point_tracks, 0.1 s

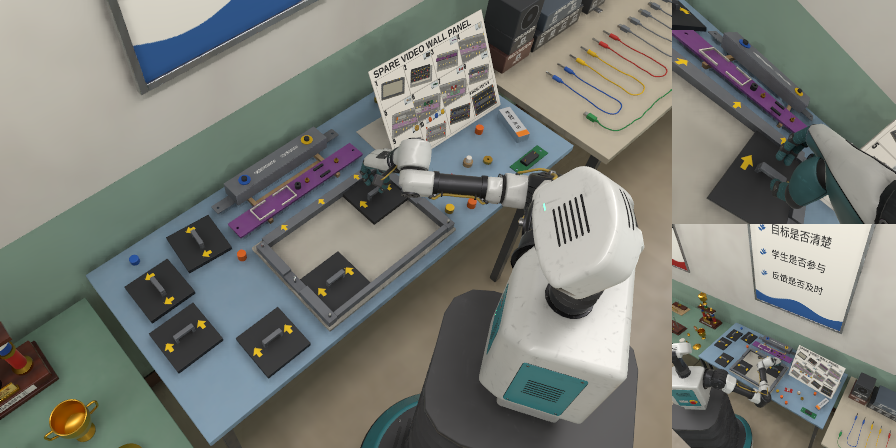R 106 -106 1641, 2 56 83, -68 -60 42, 26, tips 15 26 124, 24 67 125, 7 68 125, -10 40 65, -22 39 59. Base. Camera 1367, -1 -57 -82
0: (376.5, 153.8, 1.541)
1: (381.0, 188.2, 1.631)
2: (368.7, 178.3, 1.650)
3: (0.015, 0.026, 0.124)
4: (0.024, 0.067, 0.125)
5: (0.007, 0.068, 0.125)
6: (-0.010, 0.040, 0.065)
7: (-0.022, 0.039, 0.059)
base: (0.000, 0.000, 0.000)

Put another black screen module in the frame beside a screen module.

0: (372.2, 149.8, 1.532)
1: (377.7, 183.8, 1.623)
2: (363.8, 175.4, 1.640)
3: (0.015, 0.026, 0.125)
4: (0.024, 0.067, 0.126)
7: (-0.021, 0.039, 0.059)
